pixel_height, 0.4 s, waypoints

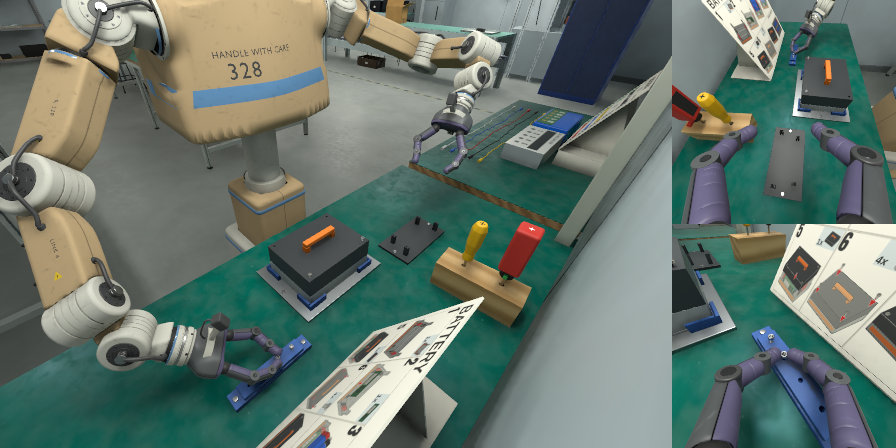R -105 544 276, 85 50 14, 17 -1 -99, 6, tips 0 -11 146, 0 11 146. L 235 335 649, -45 64 -62, -82 0 58, 62, tips 0 40 146, 0 -39 146. Base. Camera 578, 1 63 78, 100 -2 0

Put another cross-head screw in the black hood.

R272316131500495499494t500503499i500496498 L431162243500500500501t500500500i500500500 B500500500
